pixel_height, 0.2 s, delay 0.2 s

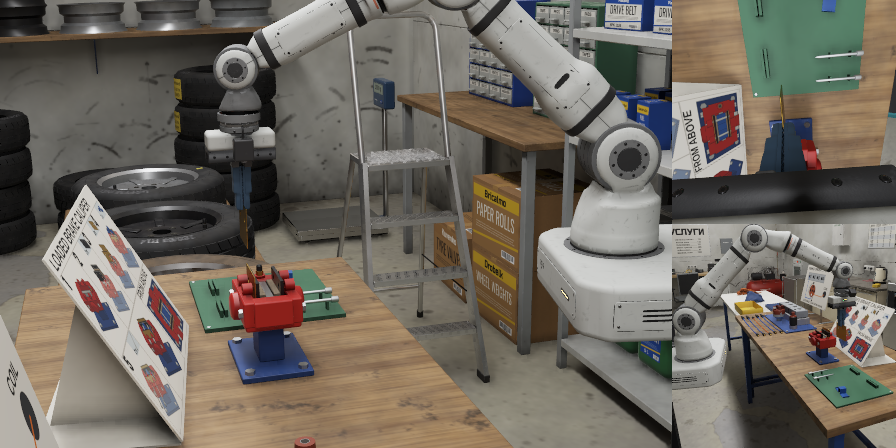R -167 373 1530, -1 100 1, 97 1 25, 0. Base. Camera 589, -1 26 96, 100 3 0

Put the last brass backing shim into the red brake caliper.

R263196245499500499500 B500500500
